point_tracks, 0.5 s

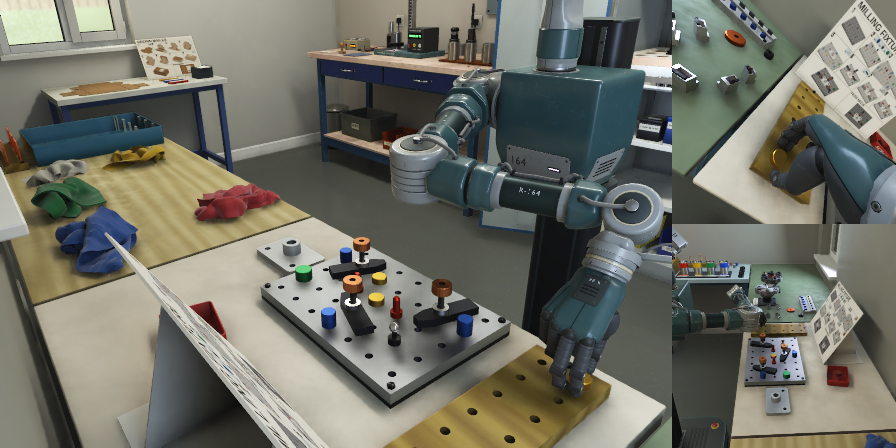R 325 200 677, 4 91 41, -76 29 -58, 37, tips 14 21 125, 24 73 125, 6 73 125, -10 40 66, -21 39 59. Base. Camera 484, -4 -91 -41
0: (595.0, 297.0, 0.628)
1: (589.3, 363.8, 0.694)
2: (568.5, 383.7, 0.661)
3: (0.014, 0.021, 0.125)
4: (0.024, 0.073, 0.125)
5: (0.006, 0.073, 0.125)
6: (-0.010, 0.040, 0.066)
7: (-0.021, 0.039, 0.059)
base: (0.000, 0.000, 0.000)

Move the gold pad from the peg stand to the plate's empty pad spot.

0: (594.4, 299.0, 0.629)
1: (584.4, 370.0, 0.688)
2: (572.4, 381.4, 0.669)
3: (0.015, 0.029, 0.125)
4: (0.024, 0.063, 0.126)
5: (0.006, 0.063, 0.125)
